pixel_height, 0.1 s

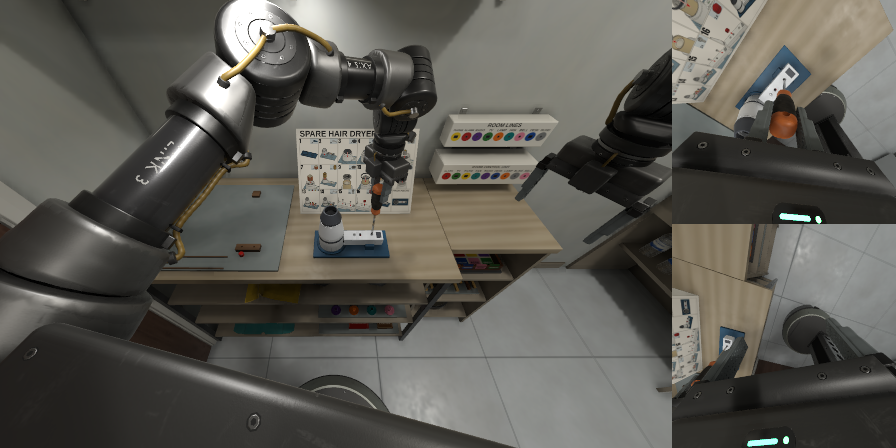R 396 299 281, 0 100 0, 52 0 -86, 110. L 116 408 457, 0 100 0, 50 0 -87, 31. Base. Camera 640, 0 76 65, 100 0 0

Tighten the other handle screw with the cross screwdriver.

R555213341 L378193229500518500469 B500500500
